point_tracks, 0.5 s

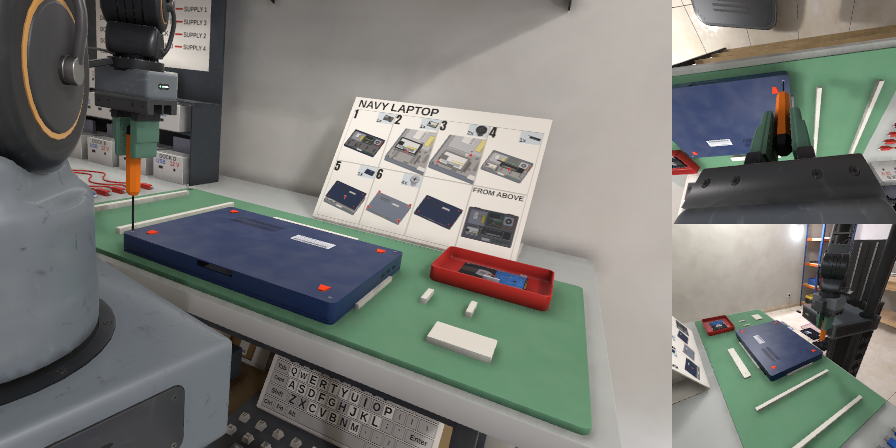R -279 -107 626, -12 96 27, -91 -22 36, 18. Base. Camera 257, 12 -96 -27
0: (135.2, 55.6, 0.593)
1: (145.4, 148.6, 0.619)
2: (125.1, 144.4, 0.632)
base: (0.000, 0.000, 0.000)

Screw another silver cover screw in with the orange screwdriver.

0: (136.3, 58.9, 0.591)
1: (137.7, 151.6, 0.612)
2: (135.2, 148.3, 0.636)
